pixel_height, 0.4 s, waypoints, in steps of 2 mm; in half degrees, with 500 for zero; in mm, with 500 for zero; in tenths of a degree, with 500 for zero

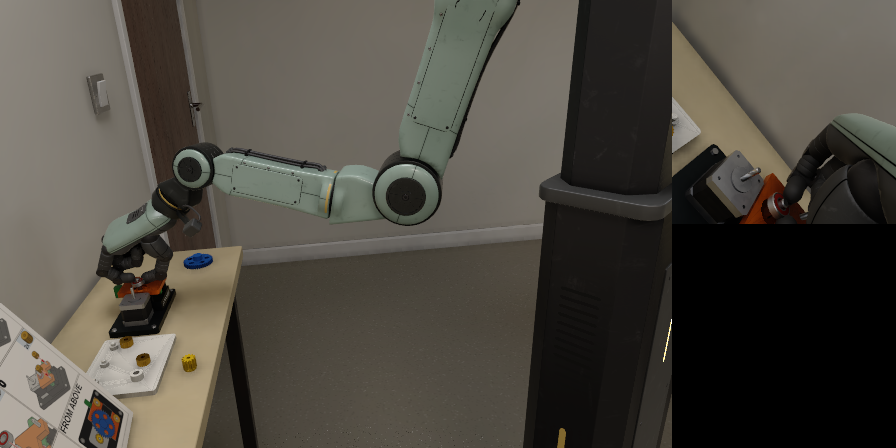R -387 419 829, -14 96 22, -98 -10 -19, 1, tips 19 40 129, 26 67 121, 8 54 77, -13 51 68. Base. Camera 1313, -2 36 93, 100 6 0

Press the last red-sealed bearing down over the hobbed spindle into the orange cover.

R144298432502499496499t503508497i499499507m500501499r500501499
